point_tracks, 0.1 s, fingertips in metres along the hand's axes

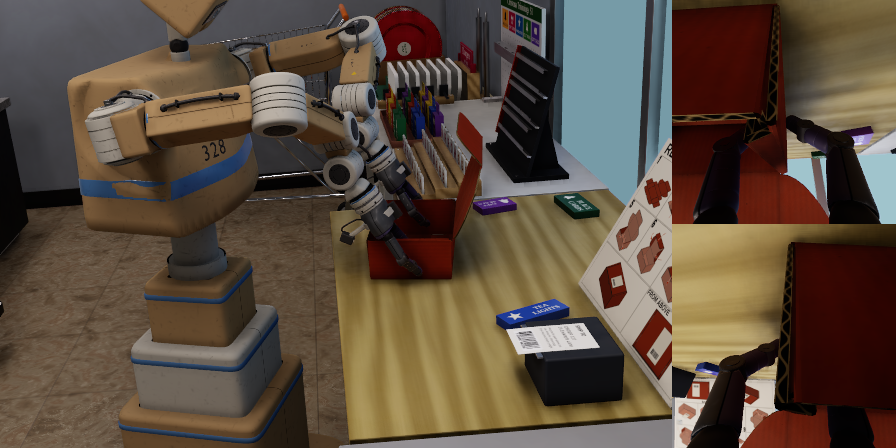R 153 84 1635, 59 79 16, 17 -31 93, 2, tips 0 -6 144, 0 13 144. L 193 -9 1849, 60 78 18, 17 -34 92, 6, tips 0 9 143, 0 -14 143. Base. Camera 669, -7 -94 -34
0: (378.9, 217.2, 1.617)
1: (415.3, 269.4, 1.625)
2: (416.3, 265.2, 1.646)
3 thumb: (0.000, -0.006, 0.144)
4 index: (0.000, 0.013, 0.144)
10: (391.9, 174.7, 1.828)
11: (425.5, 216.7, 1.861)
12: (424.6, 220.8, 1.837)
13 thumb: (0.000, 0.009, 0.143)
14 index: (0.000, -0.014, 0.143)
base: (0.000, 0.000, 0.000)

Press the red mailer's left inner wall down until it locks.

0: (379.5, 218.5, 1.617)
1: (415.5, 270.7, 1.627)
2: (416.4, 266.9, 1.645)
3 thumb: (0.000, 0.021, 0.127)
4 index: (0.000, -0.025, 0.118)
10: (393.1, 180.6, 1.831)
11: (427.4, 221.4, 1.867)
12: (426.4, 226.6, 1.837)
13 thumb: (0.000, 0.011, 0.144)
14 index: (0.000, -0.019, 0.145)
